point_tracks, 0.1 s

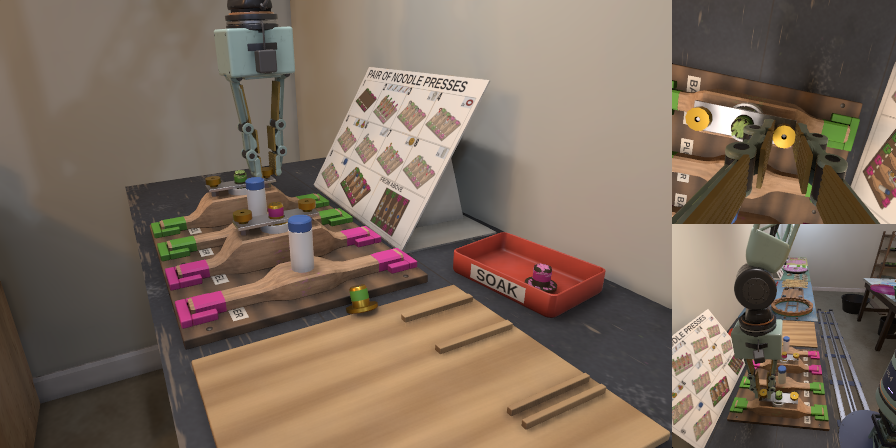R -135 -116 920, 4 93 37, 88 -21 44, 25. Camera 329, -3 -93 -37
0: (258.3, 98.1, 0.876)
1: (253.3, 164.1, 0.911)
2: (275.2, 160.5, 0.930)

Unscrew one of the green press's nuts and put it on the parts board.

0: (258.4, 98.3, 0.876)
1: (257.1, 164.5, 0.908)
2: (271.4, 160.4, 0.933)
